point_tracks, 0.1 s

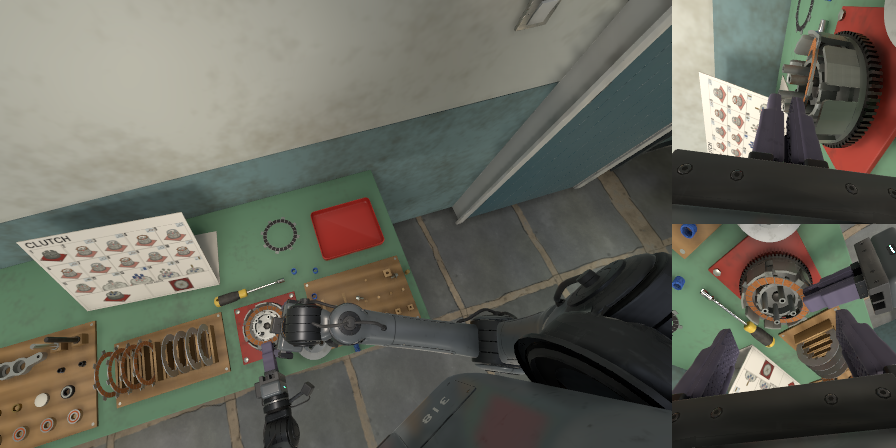R -128 261 749, -33 35 87, -10 91 -40, 94. L -188 342 839, -28 -80 53, 6 53 84, 8. Base. Head -39 69. Camera 1774, 0 -36 -93
0: (293.7, 326.1, 0.644)
1: (287.0, 305.2, 0.772)
2: (279.1, 353.7, 0.726)
10: (274.7, 394.6, 0.776)
11: (268.1, 347.8, 0.851)
12: (265.6, 345.9, 0.827)
base: (0.000, 0.000, 0.000)
head: (-0.689, 1.200)

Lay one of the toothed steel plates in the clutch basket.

0: (293.7, 326.3, 0.644)
1: (287.0, 305.3, 0.772)
2: (279.2, 353.9, 0.726)
10: (275.0, 392.2, 0.786)
11: (268.4, 346.3, 0.862)
12: (265.8, 344.2, 0.837)
